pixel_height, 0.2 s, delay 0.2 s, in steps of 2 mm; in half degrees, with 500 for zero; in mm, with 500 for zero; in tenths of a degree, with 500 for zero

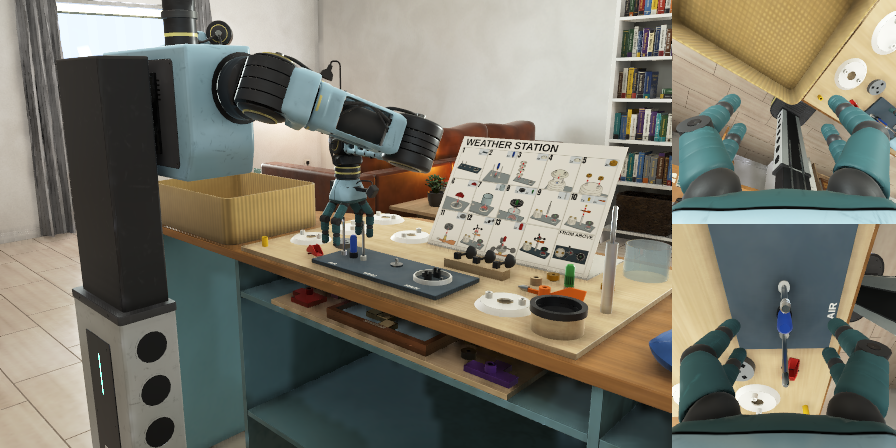R 22 356 1367, -1 100 -1, -73 -1 -69, 91, tips 19 -53 131, 19 54 131, -19 54 131, -19 -53 131. L -301 104 1646, 0 100 0, 97 0 -26, 91, tips 19 54 131, 19 -53 131, -19 -53 131, -19 53 131. Base. Camera 1292, 0 23 97, 100 2 0

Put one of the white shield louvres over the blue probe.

R353211496501508501501t500500500i500500500m500500500r500500500 L224119594500500500501t500500500i500499500m500499500r500501500
